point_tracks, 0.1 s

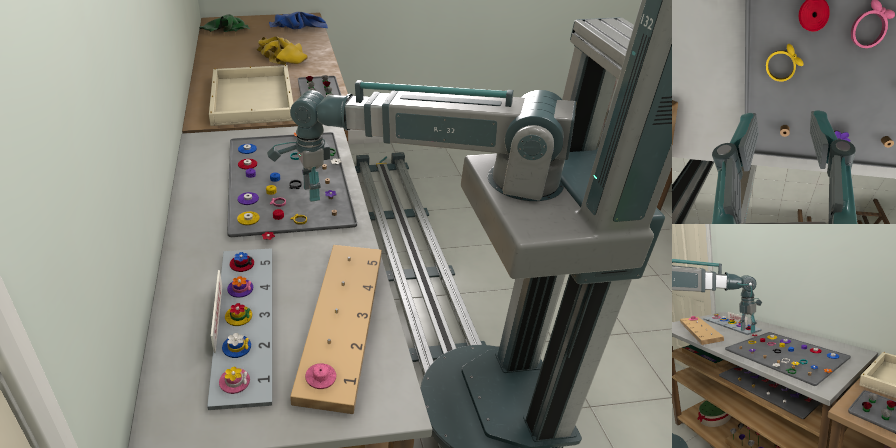R -63 -88 1546, 1 81 59, -29 -56 78, 48. Base. Camera 944, 0 -80 -59
0: (309.1, 148.2, 1.475)
1: (314.0, 195.9, 1.520)
2: (307.3, 182.4, 1.572)
base: (0.000, 0.000, 0.000)

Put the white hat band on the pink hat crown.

0: (308.1, 135.2, 1.531)
1: (313.7, 181.4, 1.577)
2: (305.7, 168.8, 1.628)
